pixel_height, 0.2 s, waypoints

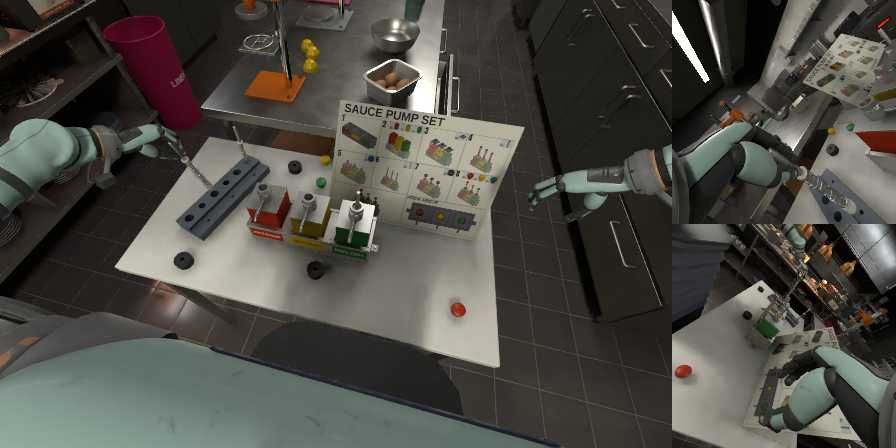R 394 416 287, 0 100 0, -88 0 48, 44, tips 12 11 105, 18 67 106, 3 67 106. L -363 442 465, 26 92 30, -61 40 -69, 0, tips 13 -35 104, 21 -48 106, 6 -45 105. Base. Head 14 57. Camera 703, 0 85 53, 100 0 0

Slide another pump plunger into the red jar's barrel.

R551210288500500500501t500500500i500500500m500500500 L182148284506517493500t502490497i498506498m500502499 B500500500 E499500
